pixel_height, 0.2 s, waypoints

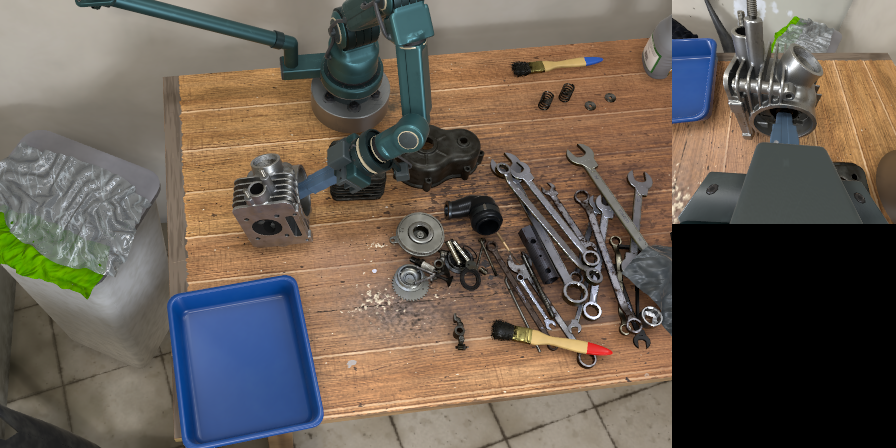R -23 1085 681, -71 70 -1, 0 1 100, 0. Camera 1165, 3 87 50, 100 -3 0

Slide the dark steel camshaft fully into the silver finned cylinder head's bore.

R302190081500499500515
